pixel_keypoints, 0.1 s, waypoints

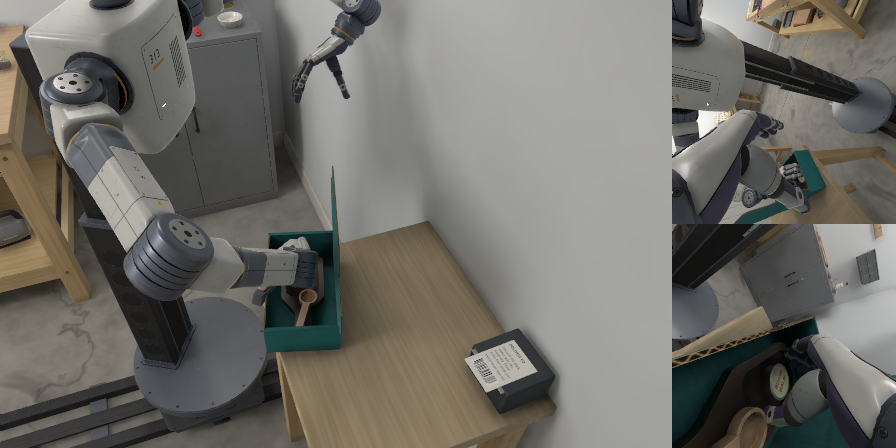R -79 114 1254, 33 45 83, -54 -63 55, 65, tips 16 5 124, 21 85 126, 4 85 126, -12 85 122, -28 88 109. L -34 -311 1296, 6 96 29, 100 -7 3, 96, tips 15 12 123, 21 -106 124, 4 -106 125, -13 -107 122, -28 -104 102. Base. Camera 989, 0 -71 -70

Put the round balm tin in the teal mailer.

R443515466474566470456532468t500503500i500500500m500501500r500500500l500500500 L482230500509305500461310500 B500500500
